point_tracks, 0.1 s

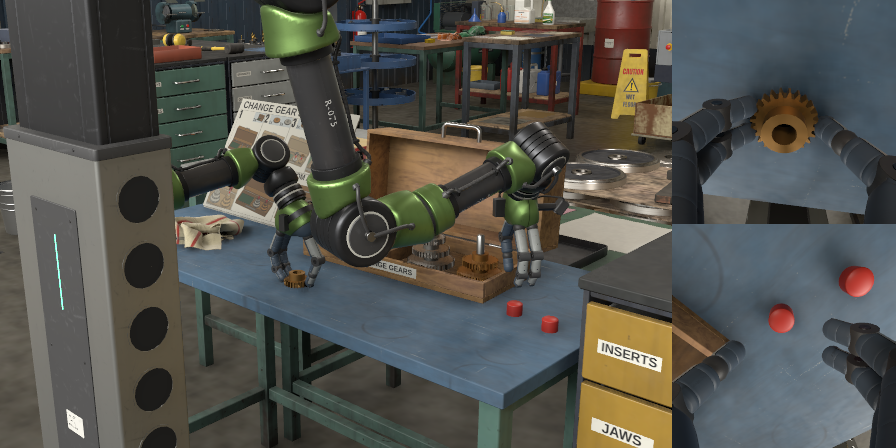R 316 82 1522, 2 96 27, 18 26 -95, 58, tips 0 -39 145, 12 37 146, -12 37 147. L -76 101 1703, 1 96 29, 78 18 -61, 43, tips 0 32 145, 12 -28 146, -12 -28 146. Base. Camera 600, -1 -96 -29
0: (518.5, 203.2, 1.490)
1: (507.6, 262.9, 1.559)
2: (524.5, 276.8, 1.485)
3: (0.000, -0.039, 0.145)
4: (0.012, 0.037, 0.146)
5: (-0.012, 0.037, 0.147)
10: (295.0, 216.0, 1.668)
11: (308.4, 278.2, 1.684)
12: (284.3, 271.3, 1.722)
13: (0.000, 0.032, 0.145)
14: (0.012, -0.028, 0.146)
15: (-0.012, -0.028, 0.146)
base: (0.000, 0.000, 0.000)

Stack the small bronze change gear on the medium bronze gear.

0: (518.4, 203.1, 1.490)
1: (507.5, 262.8, 1.560)
2: (524.5, 276.7, 1.485)
3: (0.000, -0.038, 0.145)
10: (295.9, 211.7, 1.666)
11: (305.6, 273.2, 1.687)
12: (287.6, 267.9, 1.715)
13: (0.000, 0.015, 0.141)
14: (0.012, -0.016, 0.143)
15: (-0.012, -0.018, 0.144)
